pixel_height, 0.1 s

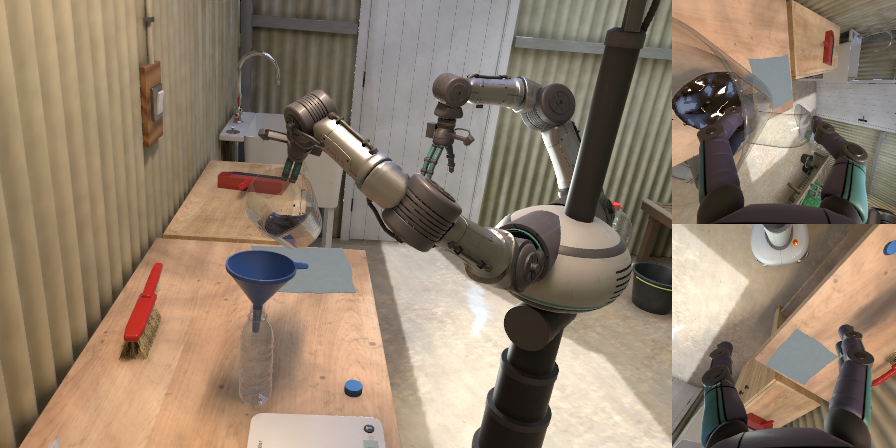R 244 327 1128, 0 100 0, -68 0 -73, 83, tips 0 -50 96, 8 49 97, -8 49 97. L -55 280 953, -18 65 74, 16 -72 67, 41, tips 0 26 96, 8 -27 97, -8 -26 97. Camera 676, 3 38 92, 100 -8 0

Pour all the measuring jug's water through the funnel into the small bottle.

R438171348 L291161399504500499486t500470488i500527492m500526492
